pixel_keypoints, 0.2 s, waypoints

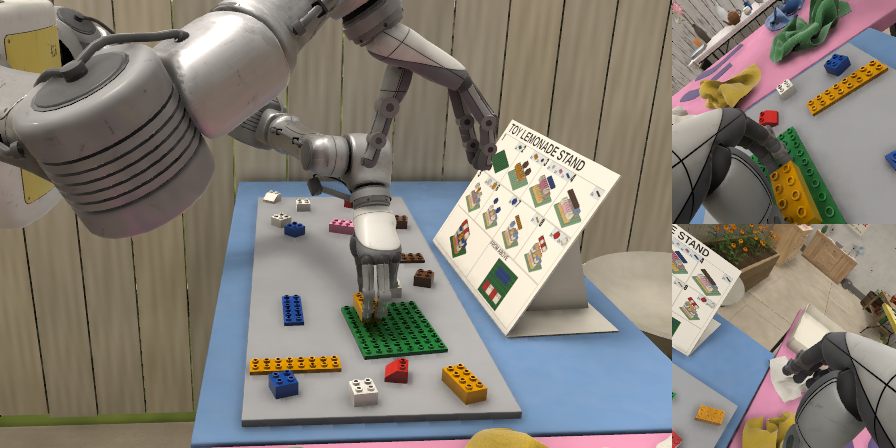R 97 -77 778, -2 94 34, 100 -1 9, 104, tips 9 -10 133, 25 112 135, 7 113 135, -11 113 131. L 50 122 1104, -2 94 34, -21 -34 92, 58, tips 12 -11 134, 26 -85 135, 7 -85 135, -12 -47 60. Base. Camera 538, 2 -94 -34

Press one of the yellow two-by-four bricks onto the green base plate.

R593231500 L534507502526600496535626508t503469495i498515498m499515496r500501500 B500500500
